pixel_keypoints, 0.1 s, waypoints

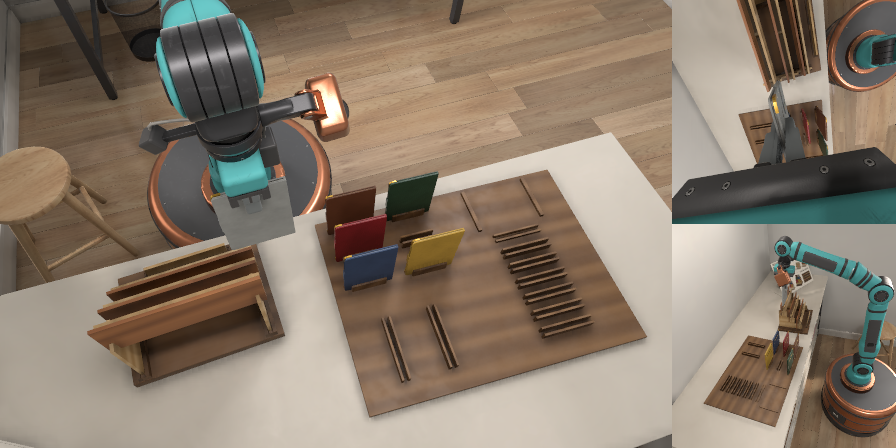R -111 -31 660, 2 51 86, -30 -82 49, 6. Base. Camera 930, -1 -50 -86

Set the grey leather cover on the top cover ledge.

R290426446327520457325499453 B500500500
